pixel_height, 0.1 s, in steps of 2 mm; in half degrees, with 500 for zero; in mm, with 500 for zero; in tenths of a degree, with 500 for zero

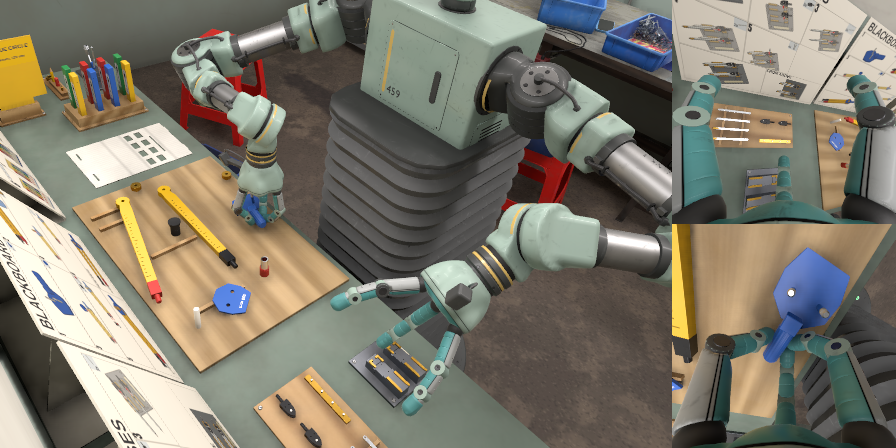R -87 758 850, -1 100 0, 86 0 52, 12, tips 0 -21 145, 7 8 142, -7 9 141. L 109 547 386, -75 57 -33, -65 -71 26, 142, tips 0 82 147, 71 -41 147, -71 -41 147. Base. Camera 1586, 7 67 74, 100 -10 0

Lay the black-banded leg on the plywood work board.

R261205431500499500488t500521490i494486493m505487494 L379347519500500500500 B500500500
